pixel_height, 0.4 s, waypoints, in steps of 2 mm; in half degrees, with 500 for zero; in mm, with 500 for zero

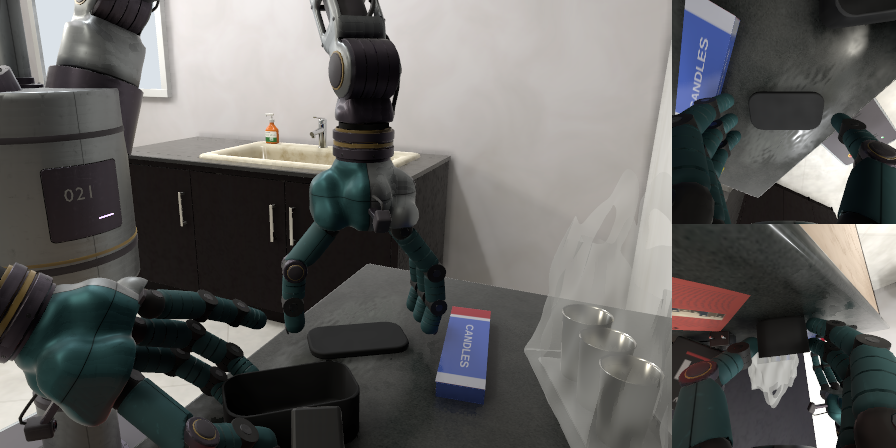R -100 359 510, 77 57 29, -27 -11 96, 80, tips 0 -57 232, 37 49 234, 0 52 235, -37 124 232. L 37 355 730, 0 100 1, -99 0 -16, 167, tips 0 99 232, 37 -95 235, 0 -96 235, -37 -96 235. Camera 1228, 0 29 96, 100 0 0

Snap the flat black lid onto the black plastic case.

R246401434500500500486t500510498i500494499m500490498r500501499 L360317431500499500501t500500499i500499500m500499499r500499499
